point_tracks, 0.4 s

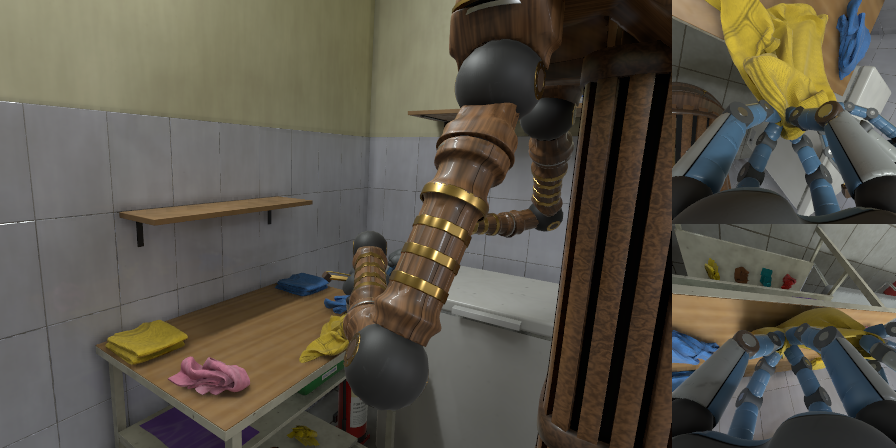R 152 238 1241, -55 83 9, -75 -44 -49, 2, tips 0 -9 179, 15 0 179, 0 12 179, -15 0 179. L 88 245 1119, 3 67 74, -57 -59 57, 4, tips 0 12 176, 14 -1 177, 1 -12 180, -14 -2 178. Base. Camera 592, 3 -98 -17
0: (404.4, 267.3, 1.230)
1: (385.4, 299.7, 1.246)
2: (380.6, 297.4, 1.236)
3: (0.000, -0.009, 0.179)
4: (0.015, 0.000, 0.179)
5: (0.000, 0.012, 0.179)
6: (-0.015, 0.000, 0.179)
10: (367.2, 286.0, 1.030)
11: (363.5, 306.2, 1.126)
12: (368.7, 312.4, 1.112)
13: (0.000, 0.012, 0.176)
14: (0.014, -0.001, 0.177)
15: (0.001, -0.012, 0.180)
16: (-0.014, -0.002, 0.178)
base: (0.000, 0.000, 0.000)

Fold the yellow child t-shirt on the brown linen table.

0: (410.3, 277.1, 1.226)
1: (391.3, 310.0, 1.238)
2: (387.2, 308.1, 1.227)
3: (0.000, 0.017, 0.161)
4: (-0.021, 0.000, 0.153)
5: (0.000, -0.022, 0.153)
6: (0.020, 0.000, 0.154)
10: (372.3, 299.8, 1.018)
11: (370.8, 319.5, 1.113)
12: (374.9, 324.9, 1.101)
13: (0.000, -0.008, 0.163)
14: (-0.018, 0.000, 0.153)
15: (0.000, 0.025, 0.151)
16: (0.018, 0.000, 0.153)
